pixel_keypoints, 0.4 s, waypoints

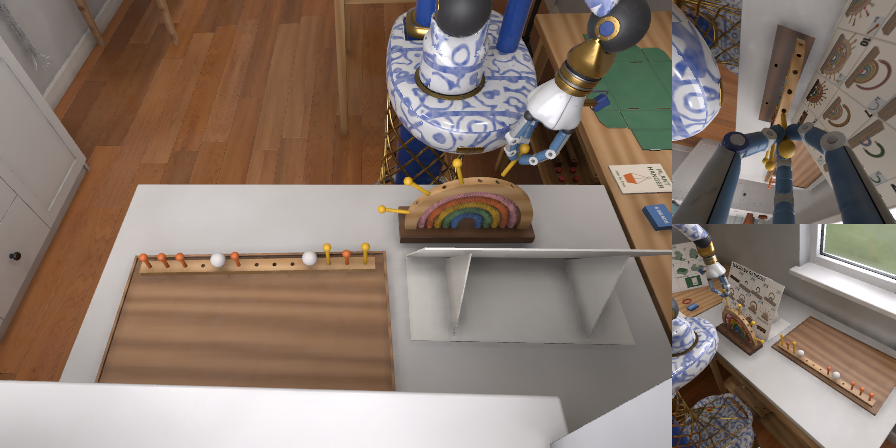R 333 -128 804, -21 58 79, -25 75 -62, 3, tips 0 -8 146, 9 6 146, -8 5 146. Base. Camera 836, -4 -59 -81

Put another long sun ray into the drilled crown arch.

R720315506680391501680399505t500506497i490496495m510496495 B500500500
